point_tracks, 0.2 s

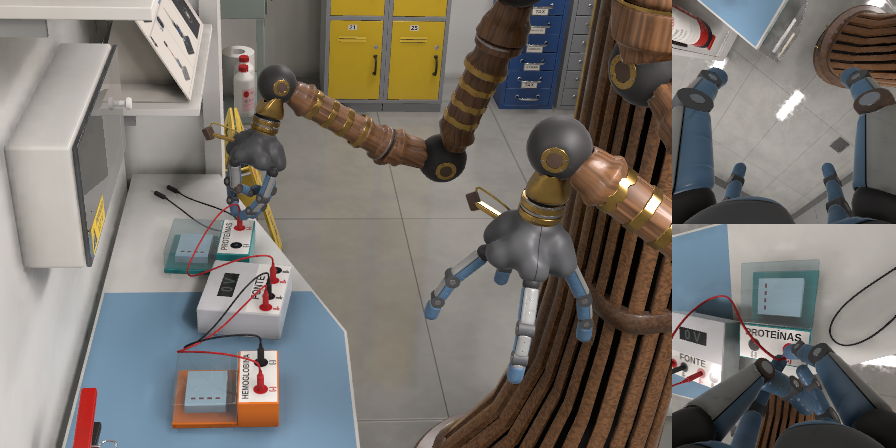R -206 -28 2023, -30 92 24, 62 0 78, 0, tips 0 34 121, 11 2 179, 1 40 178, -10 2 178. L 247 138 1353, -13 83 54, 6 -54 84, 195, tips 0 110 179, 110 0 179, 0 -110 179, -110 0 179. Base. Camera 1127, 3 -85 -52
0: (254.5, 157.0, 1.994)
1: (235.8, 209.7, 2.015)
2: (242.3, 209.8, 2.030)
3: (0.000, 0.034, 0.121)
4: (0.011, 0.002, 0.179)
5: (0.001, 0.040, 0.178)
6: (-0.010, 0.002, 0.178)
10: (527.7, 250.9, 1.288)
11: (501.2, 275.5, 1.444)
12: (514.8, 369.3, 1.262)
13: (0.000, 0.110, 0.179)
14: (0.110, 0.000, 0.179)
15: (0.000, -0.110, 0.179)
16: (-0.110, 0.000, 0.179)
base: (0.000, 0.000, 0.000)

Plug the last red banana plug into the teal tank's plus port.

0: (254.7, 157.3, 1.995)
1: (236.2, 210.1, 2.016)
2: (242.7, 210.1, 2.031)
4: (0.004, 0.000, 0.175)
5: (0.000, 0.040, 0.178)
6: (-0.004, -0.001, 0.175)
10: (527.8, 250.6, 1.288)
11: (501.3, 275.1, 1.443)
12: (514.9, 369.1, 1.262)
